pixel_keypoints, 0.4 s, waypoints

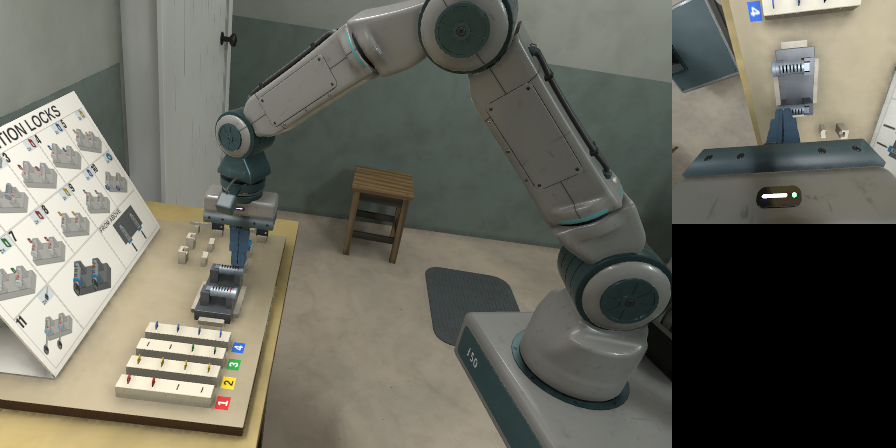R -165 57 854, -14 87 47, -99 -13 -4, 0. Base. Camera 1390, 14 -87 -47

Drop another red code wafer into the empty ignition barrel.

R406461504406556504398553504 B500500500
